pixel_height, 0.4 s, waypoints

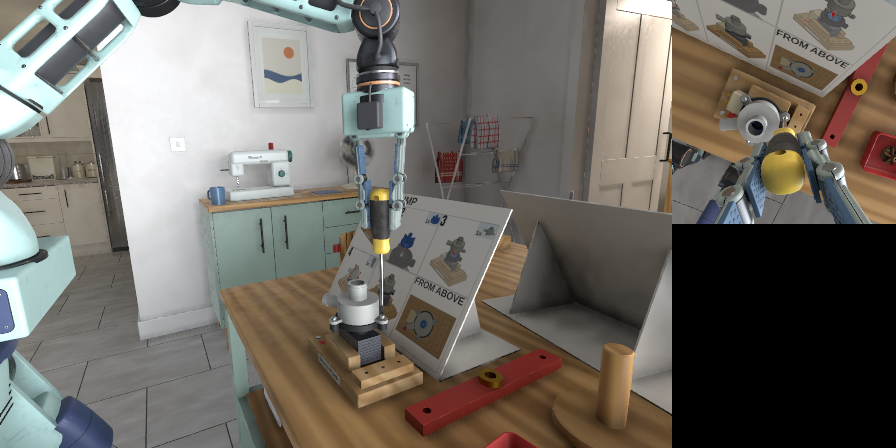R 65 104 572, 0 100 0, 91 0 -40, 31. Base. Camera 374, -1 20 98, 100 4 0

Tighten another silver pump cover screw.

R377213271501389500491 B500500500
